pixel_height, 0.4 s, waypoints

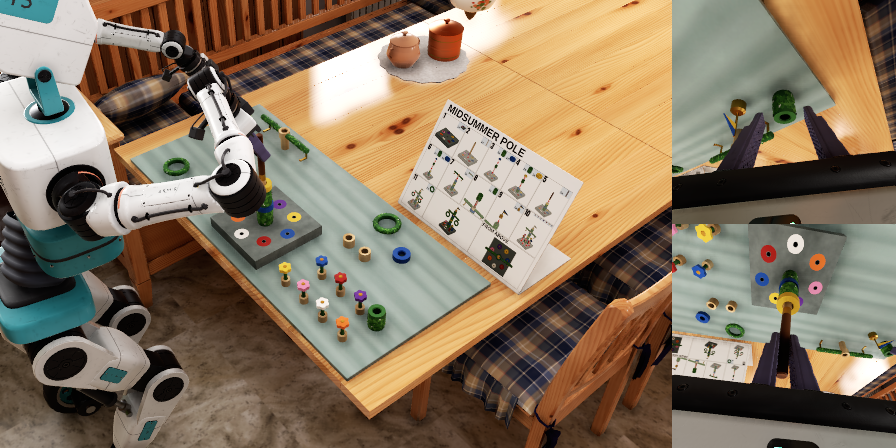R -170 1094 1435, 36 89 29, -63 0 78, 15. L -289 1271 1883, 56 82 8, -15 1 99, 60. Base. Camera 1351, 0 68 74, 100 0 0

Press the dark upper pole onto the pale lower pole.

R259150261500500501523 L236108072500500500500 B500500500
